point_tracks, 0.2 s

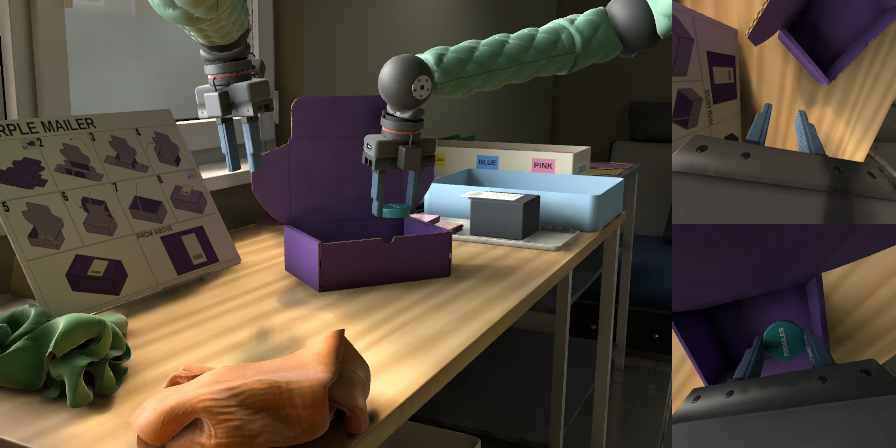R 98 -28 1333, -6 94 34, 92 -8 39, 51. L -138 -92 1203, 13 96 25, 81 4 -59, 34. Base. Camera 338, 0 -98 -19
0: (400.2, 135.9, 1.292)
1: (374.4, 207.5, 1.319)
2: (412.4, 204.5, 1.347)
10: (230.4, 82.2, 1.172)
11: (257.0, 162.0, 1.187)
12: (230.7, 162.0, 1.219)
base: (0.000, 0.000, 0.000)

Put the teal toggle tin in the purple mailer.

0: (401.0, 157.9, 1.298)
1: (377.4, 228.3, 1.328)
2: (410.0, 225.4, 1.352)
10: (230.2, 82.3, 1.172)
11: (256.9, 162.1, 1.187)
12: (230.5, 162.1, 1.218)
